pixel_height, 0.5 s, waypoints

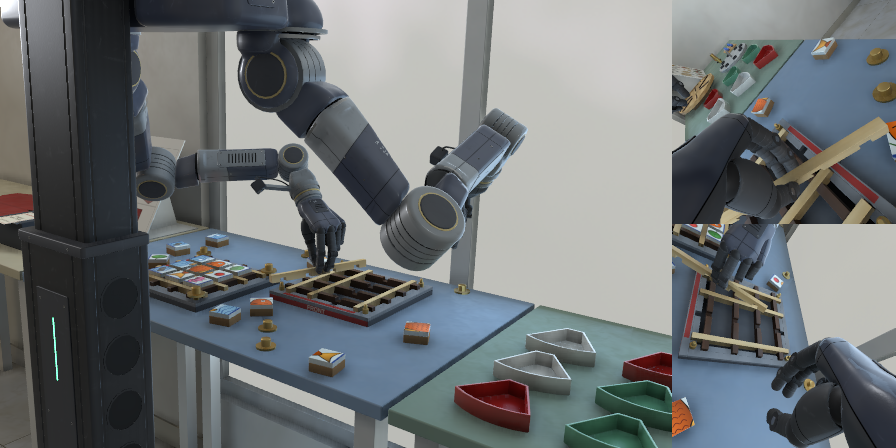R 218 318 1252, 0 100 0, -40 0 92, 18, tips 15 30 124, 24 64 126, 7 64 125, -10 40 66, -22 39 60. L -23 409 1368, 8 99 -8, -53 11 84, 8, tips 14 -34 125, 24 -57 126, 6 -57 126, -10 -42 56, -22 -42 51. Base. Camera 491, 1 23 97, 100 -2 0

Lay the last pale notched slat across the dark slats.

R447238173500500500501t500501500i500500500m500500500r500500500l500500500 L364270065490461495492t501491497i499504498m500505498r500501501l500500500 B500500500
